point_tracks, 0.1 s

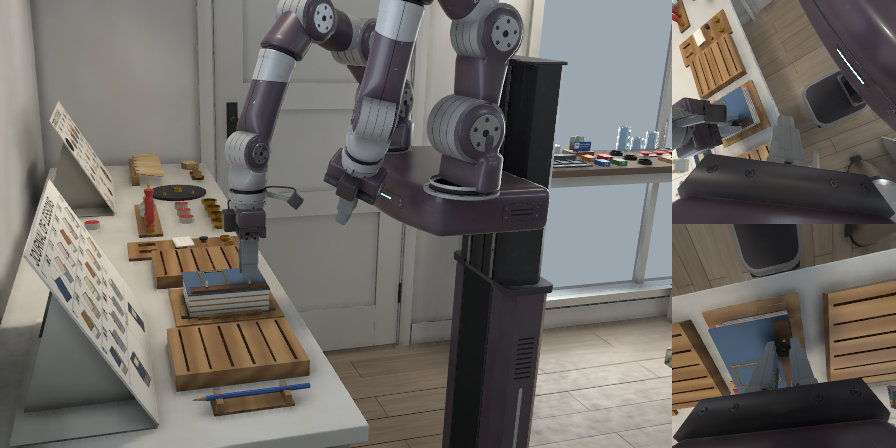R -164 84 1353, -3 96 28, 29 28 -92, 20. L 15 -17 1301, -21 67 71, 88 44 -16, 0. Base. Camera 1426, 3 -96 -28
0: (247.1, 205.7, 1.319)
1: (245.5, 264.3, 1.371)
2: (249.3, 271.4, 1.335)
10: (358.7, 165.1, 1.216)
11: (348.1, 216.1, 1.300)
12: (338.2, 211.2, 1.303)
base: (0.000, 0.000, 0.000)

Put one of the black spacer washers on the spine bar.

0: (248.1, 208.4, 1.321)
1: (247.1, 267.8, 1.367)
2: (249.7, 272.8, 1.342)
10: (358.8, 165.1, 1.216)
11: (348.1, 216.2, 1.300)
12: (338.2, 211.2, 1.303)
